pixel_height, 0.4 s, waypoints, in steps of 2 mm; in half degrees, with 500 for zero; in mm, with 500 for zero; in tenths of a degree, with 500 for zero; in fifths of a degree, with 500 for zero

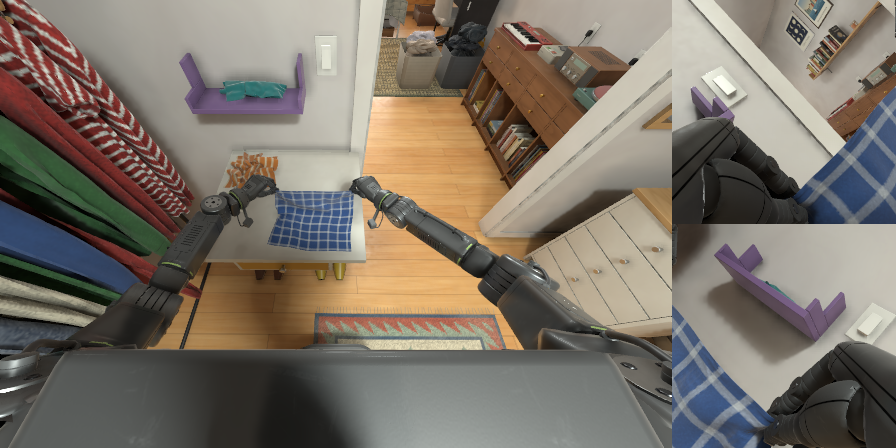R 59 576 502, -41 75 52, -46 -66 59, 0, tips 12 38 105, 18 44 106, 4 41 106, -10 38 102, -23 40 92. L -206 575 506, 41 75 52, -46 66 -59, 0, tips 12 -33 106, 18 -41 105, 4 -39 105, -11 -39 103, -24 -40 92. Base. Head 0 57. Camera 1529, 0 84 54, 100 0 0

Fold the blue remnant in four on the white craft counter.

R351204468501500501501t502516494i499490496m500495498r500500500l501500500 L272201469501501499500t501482493i499509496m500504498r500500500l500500500 B500500500
